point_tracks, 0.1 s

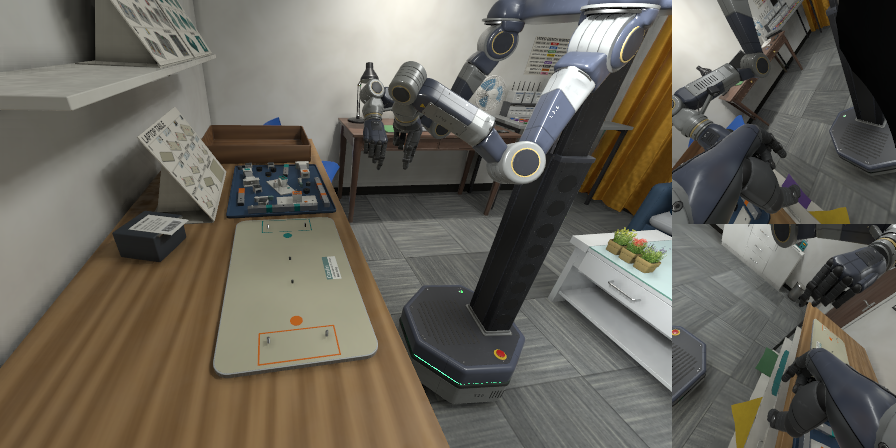R 140 -210 1048, -5 86 51, 13 51 -85, 28, tips 15 17 124, 15 76 126, 6 44 75, -10 40 66, -21 39 60. L 203 -177 862, -5 86 51, -38 45 -81, 27, tips 15 -18 125, 15 -76 125, 6 -43 74, -10 -40 66, -21 -39 60. Base. Camera 1298, 5 -86 -51
0: (380.2, 125.9, 0.987)
1: (374.1, 159.3, 1.068)
2: (377.4, 164.0, 1.028)
3: (0.015, 0.017, 0.124)
4: (0.015, 0.076, 0.126)
5: (0.006, 0.044, 0.075)
6: (-0.010, 0.040, 0.066)
7: (-0.021, 0.039, 0.060)
10: (415.0, 115.9, 0.801)
11: (405.4, 162.5, 0.843)
12: (408.7, 157.8, 0.881)
13: (0.015, -0.018, 0.125)
14: (0.015, -0.076, 0.125)
15: (0.006, -0.043, 0.074)
16: (-0.010, -0.040, 0.066)
17: (-0.021, -0.039, 0.060)
base: (0.000, 0.000, 0.000)

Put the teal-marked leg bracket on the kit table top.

0: (380.4, 125.8, 0.987)
1: (374.3, 159.2, 1.069)
2: (377.6, 164.0, 1.028)
4: (0.014, 0.076, 0.125)
5: (0.007, 0.044, 0.075)
7: (-0.022, 0.039, 0.060)
10: (415.1, 115.8, 0.801)
11: (405.6, 162.4, 0.843)
12: (408.8, 157.7, 0.881)
13: (0.015, -0.017, 0.125)
16: (-0.010, -0.040, 0.067)
base: (0.039, -0.009, -0.022)
